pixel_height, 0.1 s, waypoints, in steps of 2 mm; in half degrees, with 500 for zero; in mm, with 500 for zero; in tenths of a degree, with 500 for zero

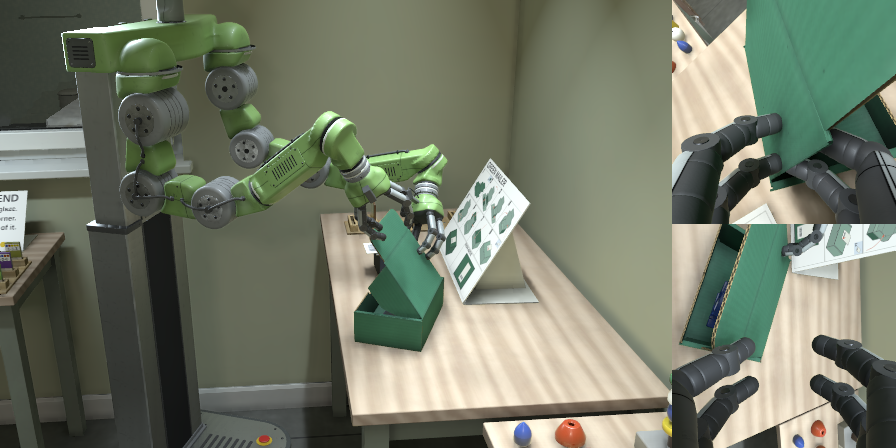R 110 530 1457, 48 83 27, 86 -50 1, 44, tips 18 -30 146, 18 30 147, -18 30 147, -18 -30 147. L 195 672 1631, -14 72 -68, -76 37 54, 2, tips 19 10 144, 18 -8 143, -18 -8 143, -18 7 143. Base. Camera 1599, -1 34 94, 100 2 0

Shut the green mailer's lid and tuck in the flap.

R396217534510509505501t500500499i500499500m500500500r500500500 L420253463501500500498t500485492i500520490m500522487r500474483 B500500500
